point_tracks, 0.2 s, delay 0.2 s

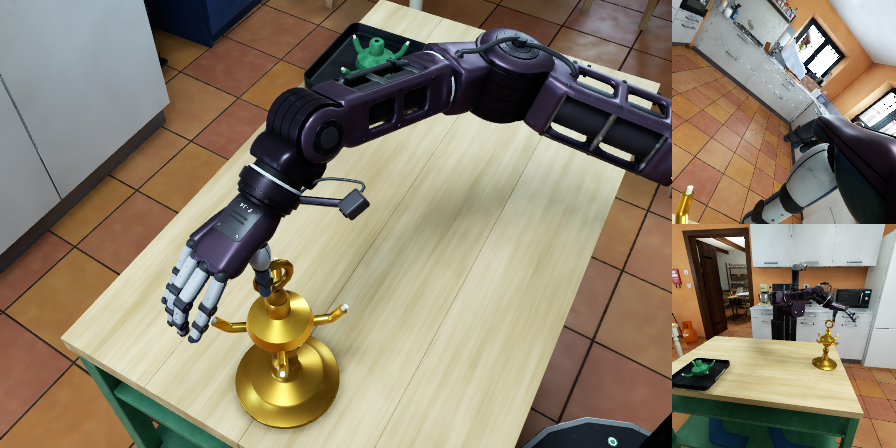R -111 85 667, -19 79 59, -61 37 -70, 81, tips 18 -11 103, 18 88 105, 3 89 105, -10 90 102, -23 87 86. Base. Camera 836, -1 -63 -77
0: (238.7, 213.2, 0.596)
1: (260.9, 285.0, 0.702)
2: (188.9, 330.6, 0.632)
3: (0.018, -0.011, 0.103)
4: (0.018, 0.088, 0.105)
5: (0.003, 0.089, 0.105)
6: (-0.010, 0.090, 0.102)
7: (-0.023, 0.087, 0.086)
base: (0.000, 0.000, 0.000)

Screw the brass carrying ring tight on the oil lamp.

0: (249.4, 189.1, 0.617)
1: (268.7, 262.5, 0.723)
2: (200.3, 304.2, 0.652)
3: (0.010, -0.008, 0.104)
4: (0.018, 0.089, 0.105)
5: (0.003, 0.089, 0.106)
